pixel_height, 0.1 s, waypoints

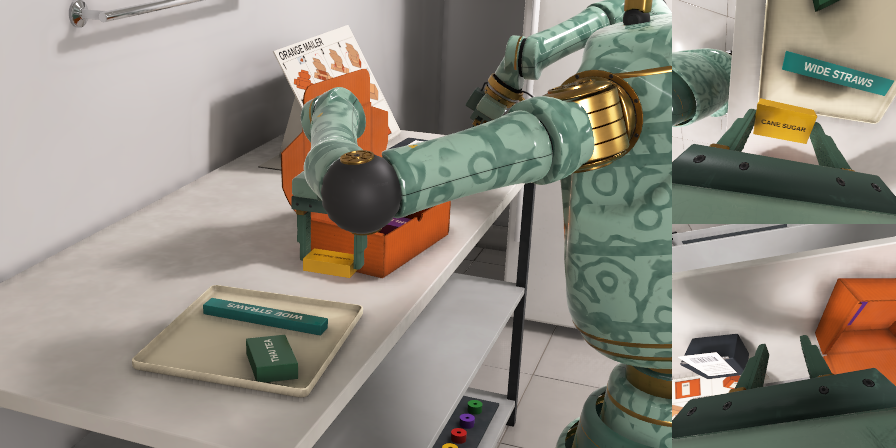R 251 501 1801, -46 88 14, -30 -1 -95, 45. L 0 540 1346, 0 100 1, -94 -1 35, 74. Base. Camera 632, 0 34 94, 100 -1 0

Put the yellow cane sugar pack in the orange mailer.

R463149131501501500500 L346216117499512500496 B500501500
